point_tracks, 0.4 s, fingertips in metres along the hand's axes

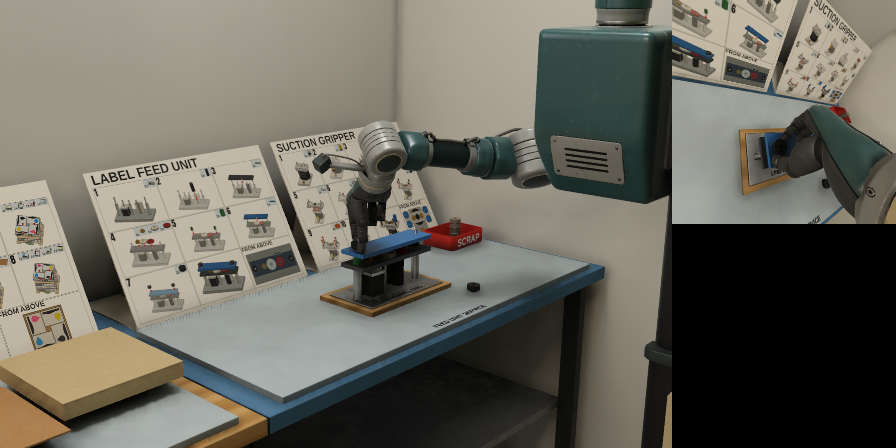R 43 34 1662, -1 97 26, -19 -25 95, 12, tips 15 28 125, 15 65 126, 7 45 62, -10 42 56, -22 42 51. Base. Camera 597, 0 -97 -26
0: (358.9, 178.2, 1.631)
1: (359.9, 243.9, 1.647)
2: (356.3, 239.2, 1.677)
3 thumb: (0.015, 0.028, 0.125)
4 index: (0.015, 0.065, 0.126)
5 middle: (0.007, 0.045, 0.062)
6 ring: (-0.010, 0.042, 0.056)
7 little: (-0.022, 0.042, 0.051)
base: (0.000, 0.000, 0.000)

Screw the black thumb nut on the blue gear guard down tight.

0: (358.4, 177.3, 1.632)
1: (367.1, 242.1, 1.653)
2: (348.7, 239.2, 1.672)
3 thumb: (0.015, 0.022, 0.125)
4 index: (0.015, 0.071, 0.126)
5 middle: (0.007, 0.044, 0.066)
6 ring: (-0.010, 0.042, 0.059)
7 little: (-0.022, 0.041, 0.054)
